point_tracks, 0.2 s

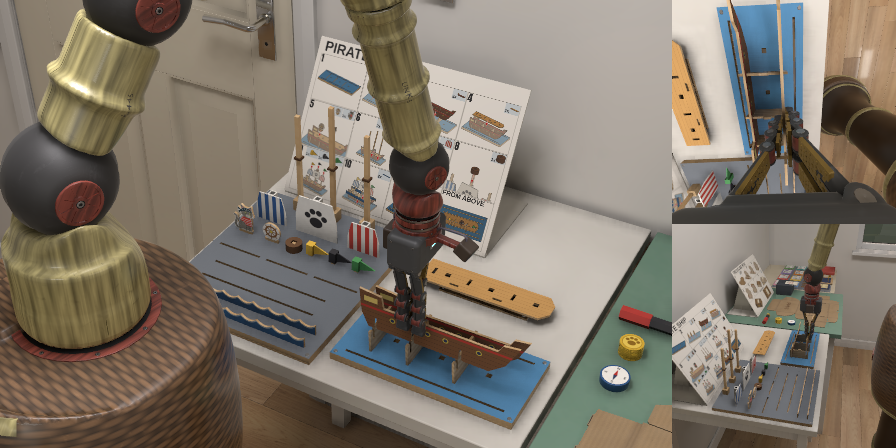R 117 145 1689, 1 81 59, -51 51 -69, 3. Base. Camera 1207, -2 -81 -59
0: (414.7, 256.0, 1.619)
1: (416.0, 314.6, 1.697)
2: (408.8, 323.4, 1.681)
base: (0.000, 0.000, 0.000)

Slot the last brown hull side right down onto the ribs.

0: (414.4, 258.3, 1.622)
1: (415.3, 317.3, 1.699)
2: (409.1, 324.9, 1.685)
